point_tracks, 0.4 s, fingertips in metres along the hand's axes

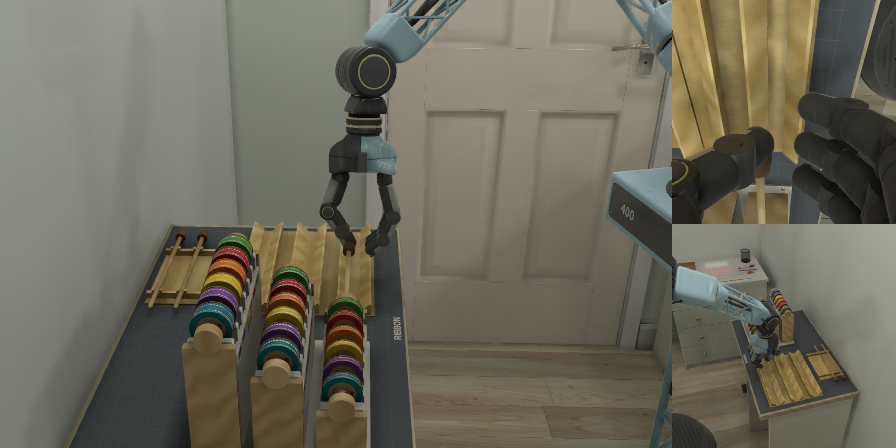R 42 24 1387, -2 98 21, 100 3 -4, 14, tips 0 -20 176, 30 18 178, 0 18 178, -30 18 178. Base. Camera 727, 0 -90 -44
0: (361.7, 166.4, 1.362)
1: (349.6, 236.6, 1.387)
2: (369.8, 237.2, 1.386)
3 thumb: (0.000, -0.020, 0.176)
4 index: (0.030, 0.018, 0.178)
5 middle: (0.000, 0.018, 0.178)
6 ring: (-0.030, 0.018, 0.178)
base: (0.000, 0.000, 0.000)

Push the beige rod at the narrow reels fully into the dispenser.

0: (361.4, 177.7, 1.318)
1: (349.1, 250.1, 1.343)
2: (370.1, 250.6, 1.342)
3 thumb: (0.000, -0.020, 0.175)
4 index: (0.030, 0.018, 0.179)
base: (0.000, 0.000, 0.001)
